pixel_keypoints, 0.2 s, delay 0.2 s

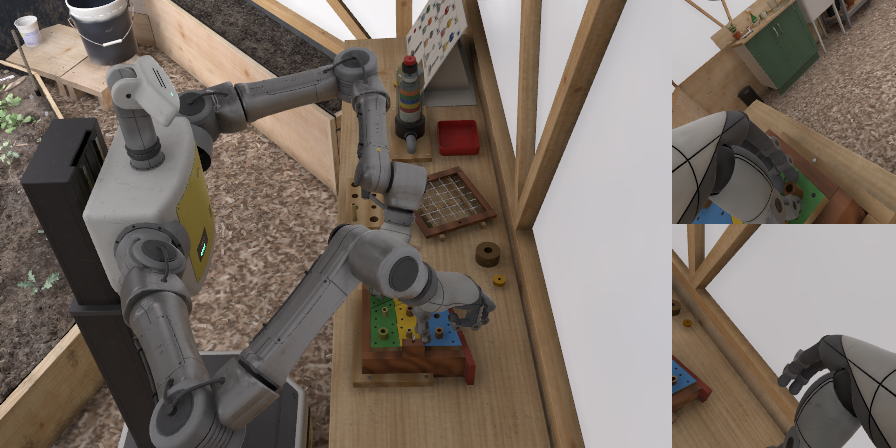R 180 163 1160, 7 72 69, 95 -27 19, 66, tips 12 10 134, 25 92 135, 7 92 135, -11 43 71. L 95 134 1548, 3 76 65, 36 -61 70, 12, tips 16 -34 134, 26 -63 136, 7 -61 135, -11 -45 65. Base. Camera 1268, -7 -72 -69

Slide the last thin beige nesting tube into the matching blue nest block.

R614575500584664499636638500t500500500m500500500r500500500 L539500513542551516535573509t499506500i500491500m500489500r500501504 B500500500
